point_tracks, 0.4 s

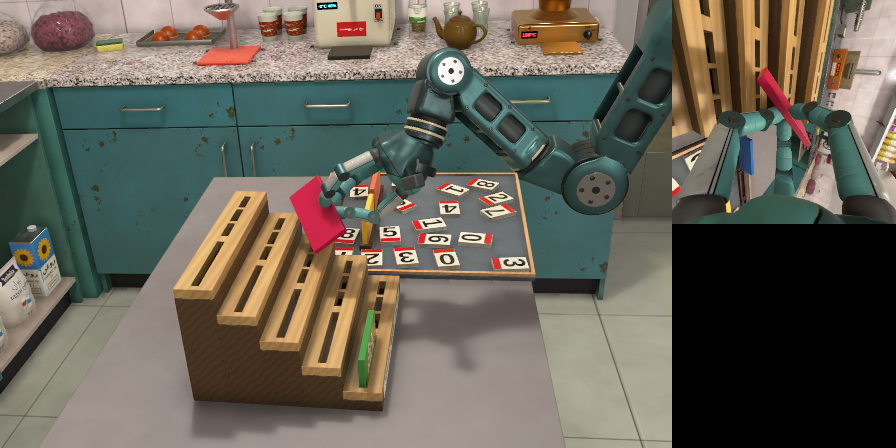R -3 -28 1074, -83 53 18, -52 -85 13, 7, tips 0 -10 150, 14 8 151, -8 5 149. Base. Camera 644, -6 -89 -46
0: (402.5, 158.1, 1.051)
1: (337.6, 211.7, 1.072)
2: (327.8, 195.8, 1.075)
3: (0.000, -0.010, 0.150)
4: (0.014, 0.008, 0.151)
5: (-0.008, 0.005, 0.149)
base: (0.000, 0.000, 0.000)

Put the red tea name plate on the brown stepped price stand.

0: (379.5, 167.4, 0.942)
1: (329.6, 241.9, 0.979)
2: (323.1, 232.1, 0.991)
3: (0.000, -0.008, 0.148)
4: (0.004, 0.002, 0.146)
5: (-0.002, 0.001, 0.146)
